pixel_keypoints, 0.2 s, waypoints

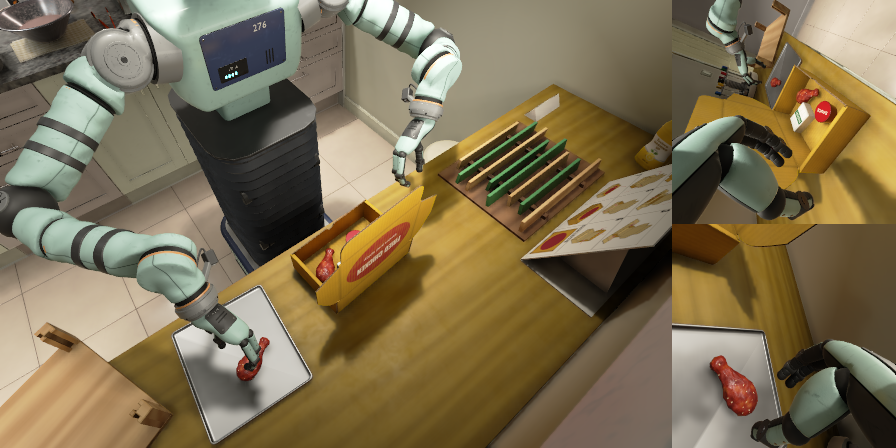R -172 221 608, -11 76 64, 89 36 -29, 49, tips 12 8 105, 18 69 105, 3 70 106. L 158 -105 740, 26 74 62, 69 -59 42, 40, tips 13 -13 104, 18 -65 105, 4 -65 106. Base. Camera 1445, -3 -57 -82

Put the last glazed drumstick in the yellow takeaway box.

R395627503384675503418705501t500498500i500503500m500503500 L566346502581414498566435501t499500500i500500500m500500500 B500500500
